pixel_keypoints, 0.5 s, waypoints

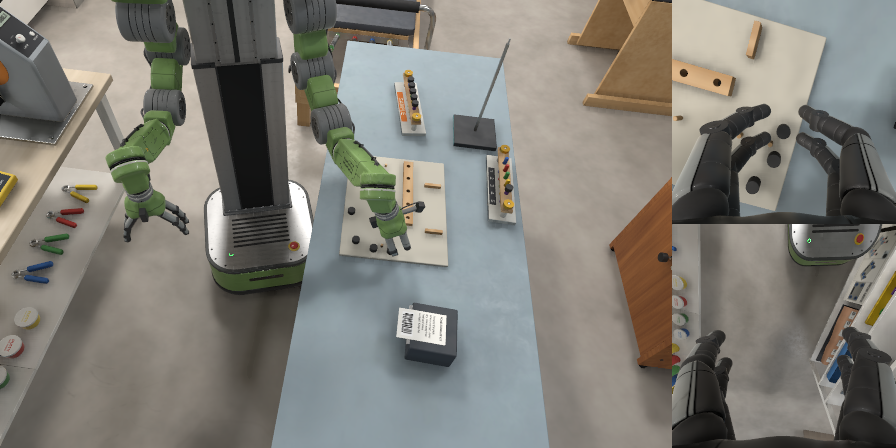R -474 13 1289, -5 58 82, 98 -12 15, 126, tips 18 -74 147, 18 74 147, -18 74 147, -18 -74 147. L 168 44 1302, 29 51 81, 16 81 -56, 30, tips 18 23 146, 18 -23 147, -18 -23 146, -18 23 147. Base. Camera 1143, 5 -58 -82

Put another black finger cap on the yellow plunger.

R309464500293511500349501500i500500500m500500500r500500500 L551499520562546517557519520t500501500i500500500m500500500r500500500 B500500500
